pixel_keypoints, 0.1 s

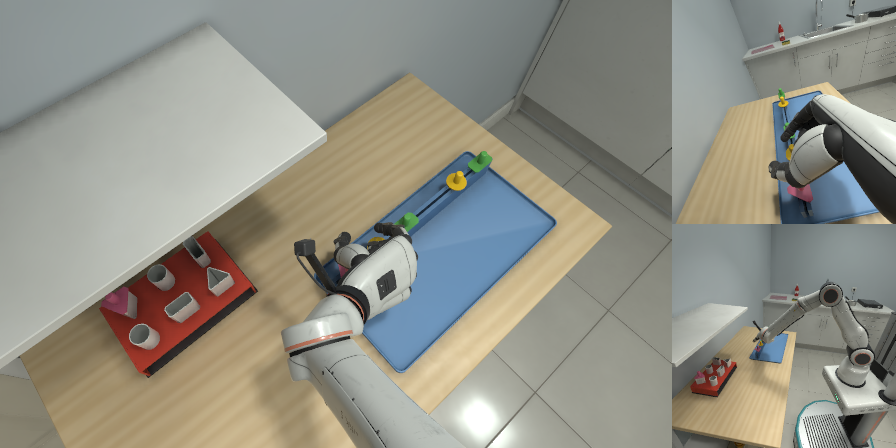R 51 19 778, -21 -31 93, 96 -26 12, 26, tips 22 33 177, 22 100 178, 9 61 105, -14 57 93, -31 56 84. Base. Camera 839, -2 -46 -89

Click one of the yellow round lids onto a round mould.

R569528522539495520559489518t500500500i500500500m500500500r500500499l501501499 B500500500
